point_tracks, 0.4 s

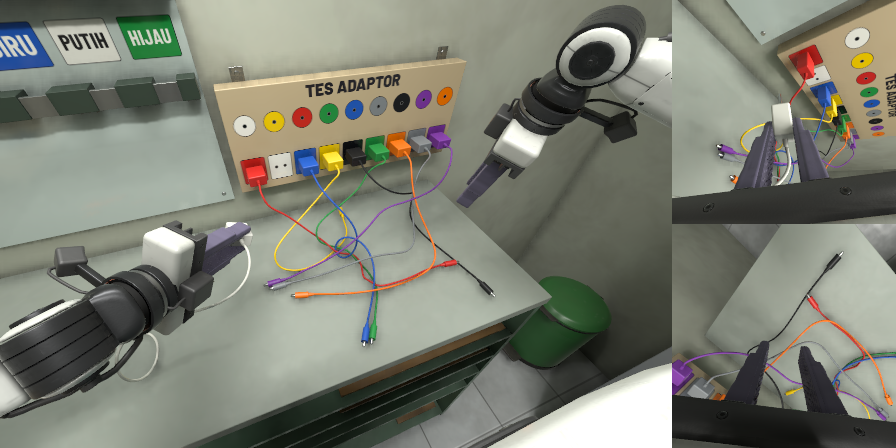R 246 -61 526, -10 47 88, -57 69 -44, 40. L -162 23 479, 27 -31 91, 32 -86 -39, 23. Base. Head -22 43. Camera 501, 0 -73 -68
0: (512.4, 142.5, 0.421)
1: (476.0, 179.4, 0.539)
2: (463.9, 200.4, 0.513)
10: (183.7, 270.0, 0.370)
11: (240.2, 225.9, 0.471)
12: (235.2, 247.6, 0.488)
base: (0.000, 0.000, 0.000)
head: (-0.385, 0.752)

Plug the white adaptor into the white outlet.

0: (512.4, 142.5, 0.421)
1: (476.0, 179.4, 0.539)
2: (464.0, 200.4, 0.513)
10: (222.8, 261.6, 0.379)
11: (272.9, 217.7, 0.473)
12: (271.6, 227.9, 0.484)
head: (-0.384, 0.752)
